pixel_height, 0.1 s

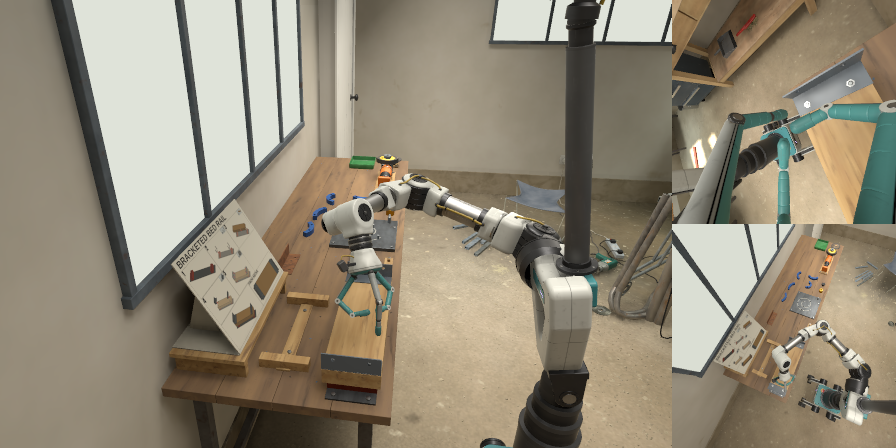R 101 725 905, 19 83 -53, -28 56 78, 8, tips 0 0 200, 13 7 146, -14 8 146. Base. Camera 907, 0 43 90, 100 0 0

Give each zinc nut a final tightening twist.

R382309223500500500501t500500500i501500501m500500500 B500500500
